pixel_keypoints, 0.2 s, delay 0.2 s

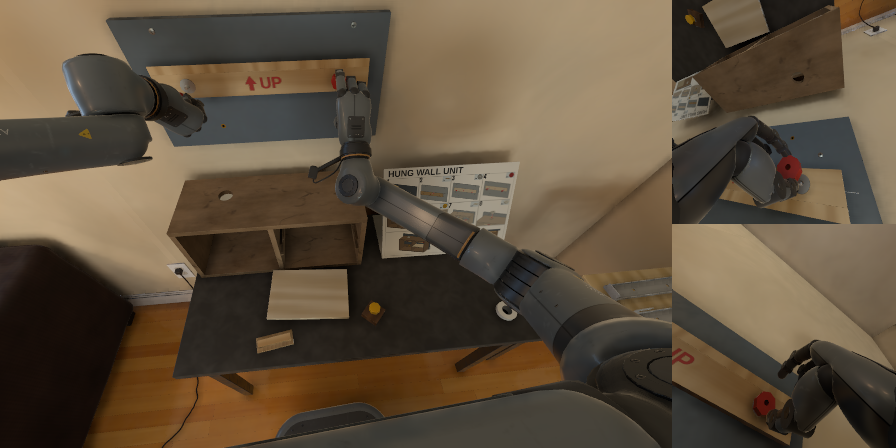R 14 -290 600, -10 -78 62, 7 -62 -78, 29, tips 17 15 123, 26 77 125, 6 44 75, -13 40 66. L -322 -253 575, -28 -69 66, -50 -48 -72, 15, tips 16 -25 124, 25 -68 125, 6 -45 64, -14 -43 57. Base. Head -9 52. Camera 811, 0 -62 -78

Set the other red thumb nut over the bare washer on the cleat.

R512345502505318506506280498t499499500i499501500m500500500r500500500 L344343542345299543353311524t503484496i499517495m500500500r500500500 B500500500
